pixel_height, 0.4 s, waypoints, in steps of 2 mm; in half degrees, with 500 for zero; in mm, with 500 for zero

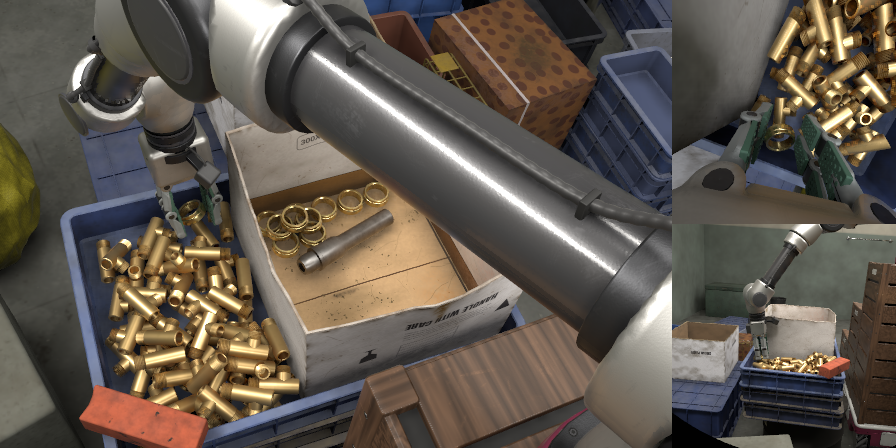R -126 852 585, 12 99 -12, -89 6 -45, 40. Camera 1320, 8 83 56, 100 -9 0

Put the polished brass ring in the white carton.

R183181307505500504490
